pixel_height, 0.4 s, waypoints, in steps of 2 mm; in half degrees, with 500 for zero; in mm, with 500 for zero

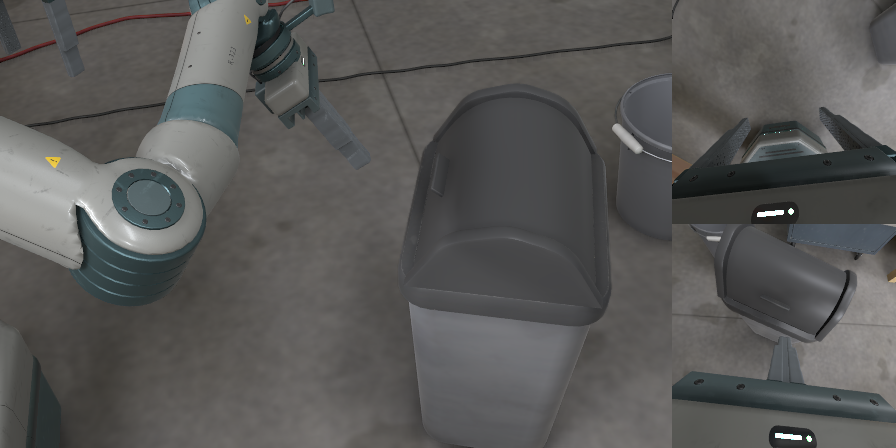R -15 627 787, 52 85 -4, 5 -7 -100, 0. L -475 569 994, 0 100 0, 84 0 -54, 128. Camera 1164, -5 69 72, 100 7 0

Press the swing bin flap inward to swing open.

R410142262507526483500 L041054297500500500500
